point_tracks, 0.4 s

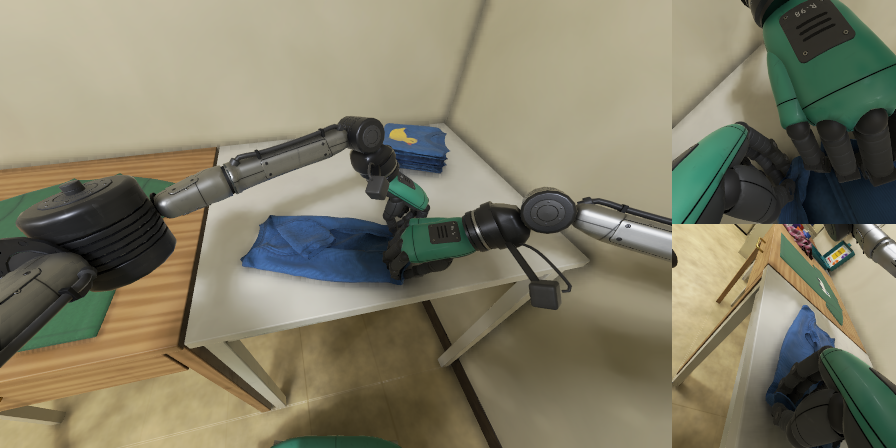R 123 87 452, -14 56 82, -99 -15 -6, 1, tips 17 44 121, 21 60 125, 4 59 125, -13 55 122, -28 57 110. L 126 18 516, -7 72 69, -100 -3 -6, 0, tips 16 -44 121, 21 -60 125, 4 -59 125, -13 -55 121, -28 -57 109. Base. Head 0 34. Camera 407, 0 -68 -74
0: (435.2, 237.4, 0.354)
1: (409.9, 273.0, 0.453)
2: (398.6, 271.3, 0.452)
3: (0.017, 0.044, 0.121)
4: (0.021, 0.060, 0.125)
5: (0.004, 0.059, 0.125)
6: (-0.013, 0.055, 0.122)
7: (-0.028, 0.057, 0.110)
10: (414.0, 182.6, 0.433)
11: (392.5, 231.6, 0.515)
12: (402.2, 231.9, 0.516)
13: (0.016, -0.044, 0.121)
14: (0.021, -0.060, 0.125)
15: (0.004, -0.059, 0.125)
16: (-0.013, -0.055, 0.121)
17: (-0.028, -0.057, 0.109)
base: (0.000, 0.000, 0.000)
head: (-0.001, 0.601)

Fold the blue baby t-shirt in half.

0: (438.2, 227.2, 0.337)
1: (410.3, 266.5, 0.436)
2: (399.0, 264.8, 0.434)
3: (0.017, 0.055, 0.117)
4: (0.020, 0.050, 0.121)
5: (0.005, 0.054, 0.123)
10: (416.8, 171.4, 0.421)
11: (391.0, 223.0, 0.502)
12: (400.8, 223.7, 0.504)
13: (0.018, -0.057, 0.116)
14: (0.020, -0.048, 0.121)
15: (0.004, -0.054, 0.122)
16: (-0.013, -0.054, 0.121)
